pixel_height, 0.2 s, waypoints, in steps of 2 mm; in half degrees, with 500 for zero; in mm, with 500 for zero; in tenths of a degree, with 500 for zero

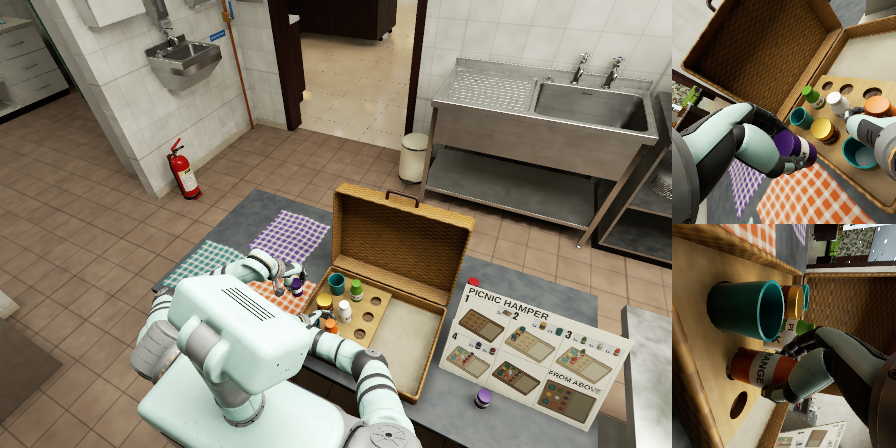R -67 1054 586, 65 74 -16, 25 -1 97, 39, tips 13 12 104, 17 64 105, 3 64 106. L -166 912 664, 0 100 0, -69 0 -73, 30, tips 13 -17 104, 19 -59 105, 4 -60 105. Base. Camera 1944, -3 70 71, 100 5 0

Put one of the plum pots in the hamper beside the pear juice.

R329329444500500500485t501523495i499485497m500491498 L295284516500500500485t504467488i498521493m500514495 B500500500
